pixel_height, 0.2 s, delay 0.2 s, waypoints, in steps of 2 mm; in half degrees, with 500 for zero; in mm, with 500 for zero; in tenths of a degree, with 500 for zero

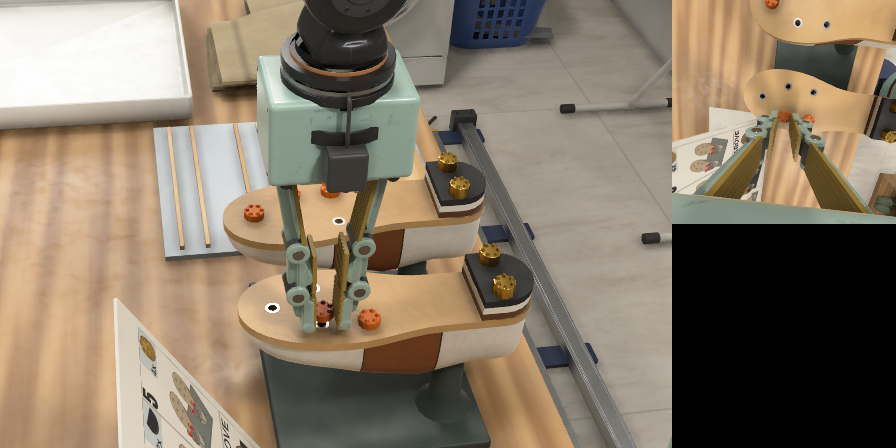R 22 677 744, 0 100 0, 98 0 18, 20. Base. Camera 1737, 3 62 79, 100 -5 0

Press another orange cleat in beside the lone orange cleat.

R324308526500499500490 B500501500
